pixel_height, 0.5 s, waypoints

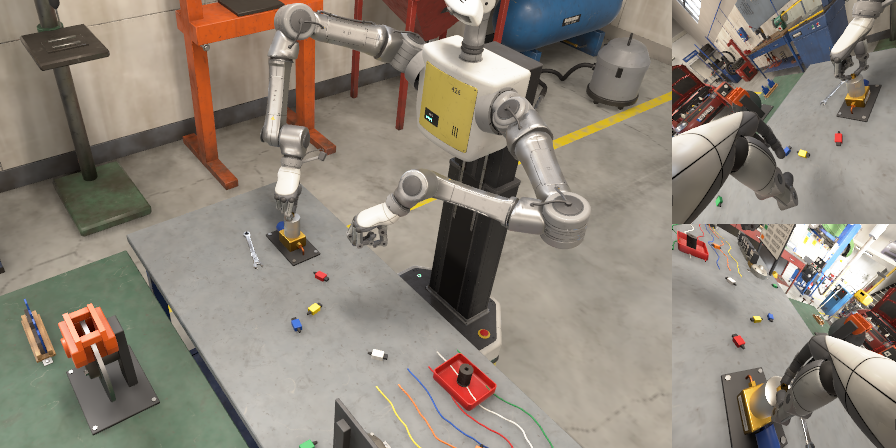R -101 1179 1482, 1 100 0, -24 0 -97, 0, tips 18 39 122, 19 62 124, 7 49 68, -12 47 60. L 113 1072 1226, 0 100 0, 100 0 8, 12, tips 16 -31 122, 18 -70 123, 7 -47 80, -11 -44 71. Base. Camera 1299, 2 63 77, 100 -3 0

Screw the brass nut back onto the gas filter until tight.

R290214120500500500506t500494500i501506500m500499501r500500500 L366245227500500500501t500500500i499500500m500500500r500500499 B500500500
